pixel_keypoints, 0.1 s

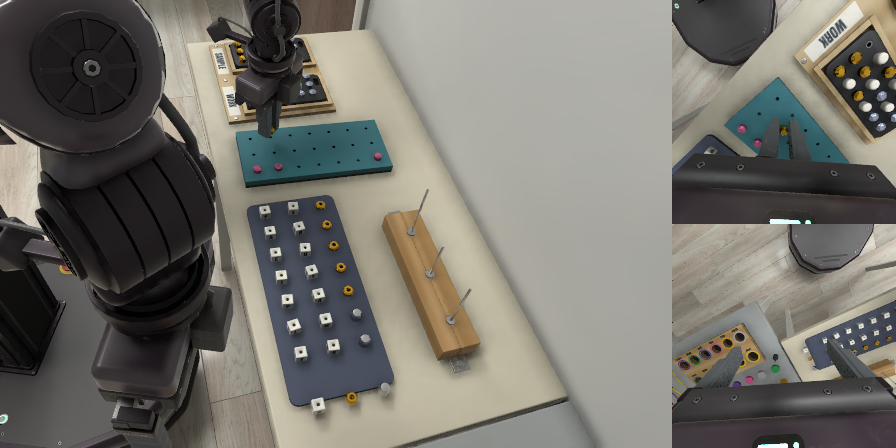R -127 114 442, -12 58 80, 9 -80 60, 110. L -109 -160 898, -12 58 80, 51 -66 55, 11. Base. Camera 693, 12 -59 -80

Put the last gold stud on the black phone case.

R319598501 L425223527428310521421320528 B500500500
